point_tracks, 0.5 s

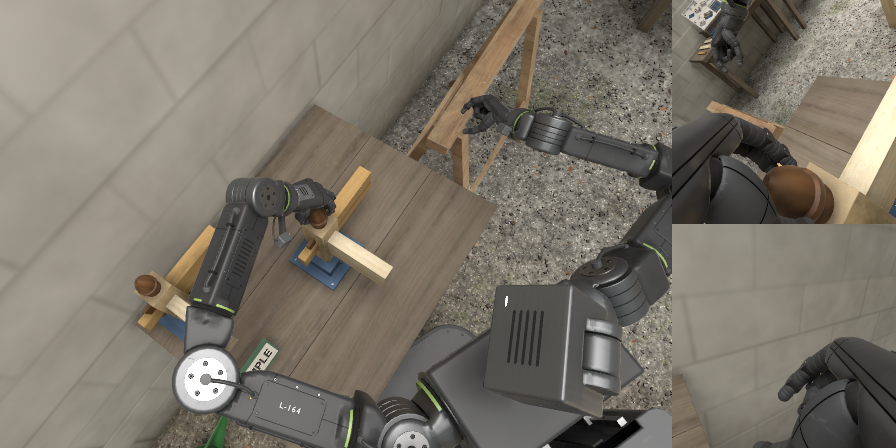R 295 -235 1052, -59 20 78, -2 -97 23, 23, tips 12 15 104, 13 64 105, 6 37 62, -8 33 55, -18 33 50. L -40 -19 952, 6 37 93, -86 50 -14, 37, tips 12 -15 104, 21 -64 106, 5 -64 106, -8 -36 47, -18 -35 43. Base. Camera 1147, -6 -36 -93
0: (512.3, 97.5, 0.958)
1: (466.0, 128.1, 1.047)
2: (464.3, 110.6, 1.057)
3: (0.012, 0.015, 0.104)
4: (0.013, 0.064, 0.105)
5: (0.006, 0.037, 0.062)
6: (-0.008, 0.033, 0.055)
7: (-0.018, 0.033, 0.050)
10: (309.1, 188.4, 0.841)
11: (303.5, 220.7, 0.948)
12: (327.3, 207.1, 0.956)
13: (0.012, -0.015, 0.104)
14: (0.021, -0.064, 0.106)
15: (0.005, -0.064, 0.106)
16: (-0.008, -0.036, 0.047)
17: (-0.018, -0.035, 0.043)
base: (0.000, 0.000, 0.000)

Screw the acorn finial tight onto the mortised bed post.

0: (512.1, 97.6, 0.958)
1: (465.8, 128.3, 1.046)
2: (464.1, 110.8, 1.056)
3: (0.012, 0.015, 0.105)
7: (-0.018, 0.033, 0.049)
10: (308.0, 189.0, 0.842)
11: (316.2, 228.4, 0.941)
12: (313.4, 200.9, 0.964)
13: (0.012, -0.012, 0.104)
14: (0.020, -0.066, 0.106)
15: (0.005, -0.065, 0.106)
16: (-0.008, -0.035, 0.047)
